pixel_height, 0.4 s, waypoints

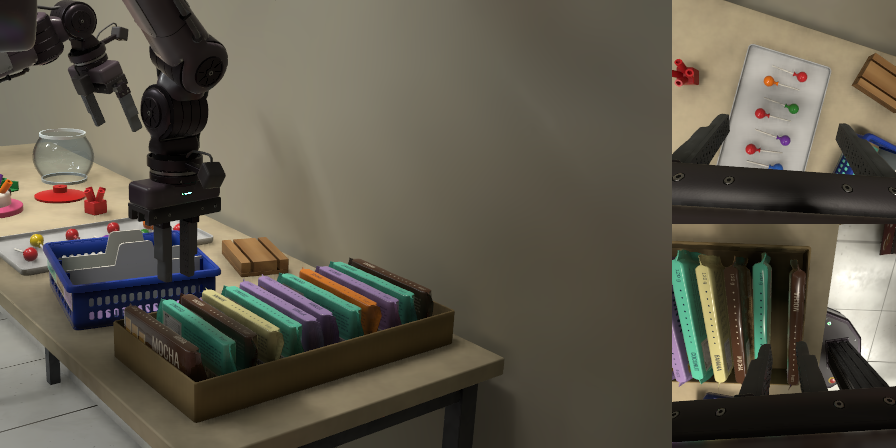R -192 399 1117, 0 100 0, -71 0 -71, 24. L -410 322 1731, 29 93 24, 74 -6 -67, 110. Base. Camera 564, 1 28 96, 100 -4 0

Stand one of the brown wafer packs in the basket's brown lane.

R182305130500510500500 L116121241500500500500 B500500500
